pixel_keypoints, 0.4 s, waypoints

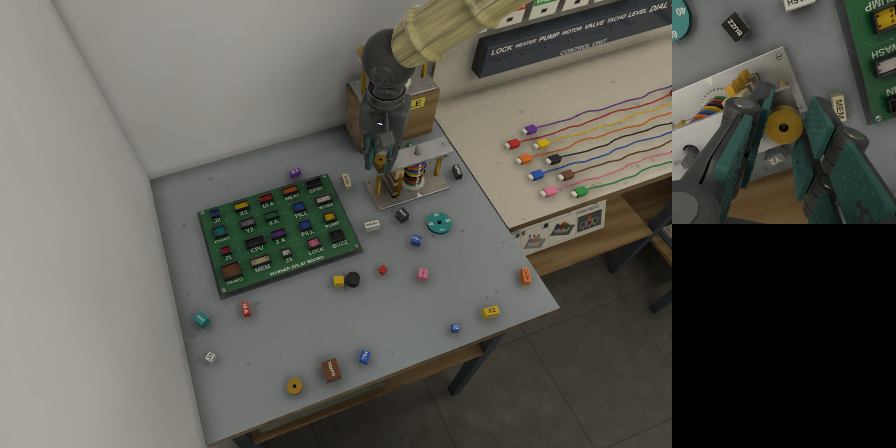R 87 -130 954, 2 54 84, -95 -25 18, 26. Base. Camera 1679, -2 -54 -84

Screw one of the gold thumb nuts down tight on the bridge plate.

R549330500556389512531407487 B500500500
